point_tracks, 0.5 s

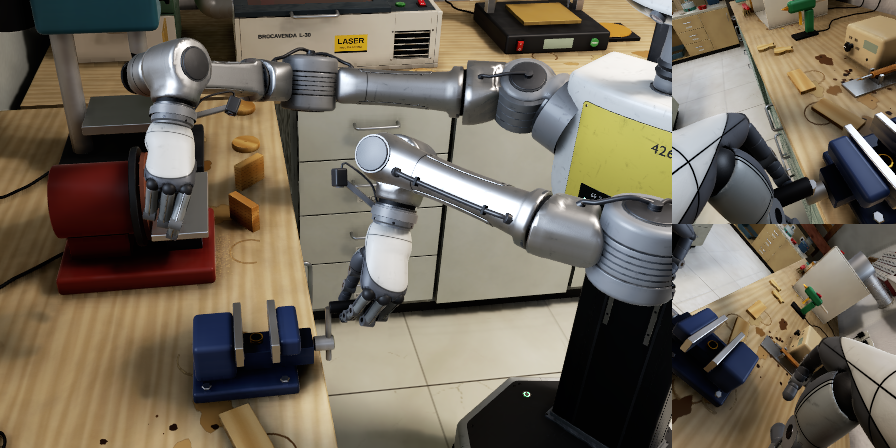R -238 6 1082, -21 85 48, 14 51 -85, 15, tips 16 29 122, 18 73 124, 7 46 80, -11 43 71. L 17 132 1076, -40 70 59, -14 -69 71, 21, tips 12 -11 136, 19 -50 133, 7 -47 74, -11 -44 66. Camera 1645, 1 -83 -55
0: (180.0, 153.2, 1.025)
1: (171.3, 221.4, 1.097)
2: (170.3, 233.8, 1.068)
3: (0.016, 0.029, 0.122)
4: (0.018, 0.073, 0.124)
5: (0.007, 0.046, 0.080)
6: (-0.011, 0.043, 0.071)
10: (383.2, 259.1, 1.005)
11: (344.4, 303.7, 1.091)
12: (348.8, 326.0, 1.061)
13: (0.012, -0.011, 0.136)
14: (0.019, -0.050, 0.133)
15: (0.007, -0.047, 0.074)
16: (-0.011, -0.044, 0.066)

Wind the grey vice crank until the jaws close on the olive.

0: (180.2, 153.1, 1.025)
1: (171.4, 221.3, 1.097)
2: (170.4, 233.6, 1.068)
5: (0.007, 0.047, 0.081)
10: (383.6, 257.9, 1.004)
11: (345.8, 308.3, 1.082)
12: (347.9, 319.0, 1.068)
13: (0.013, -0.027, 0.133)
14: (0.021, -0.037, 0.128)
15: (0.007, -0.047, 0.069)
16: (-0.011, -0.045, 0.061)
